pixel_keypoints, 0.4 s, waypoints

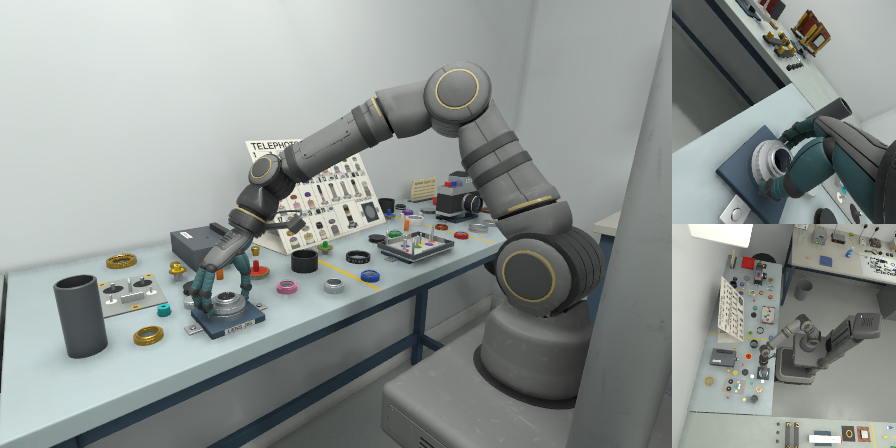R -177 124 585, -1 96 27, -72 18 -67, 51, tips 11 7 105, 21 69 105, 6 71 106. Base. Camera 314, 2 -96 -27

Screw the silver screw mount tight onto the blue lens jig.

R386507502408613459374611548t505528495i498486499m499485497 B500500500
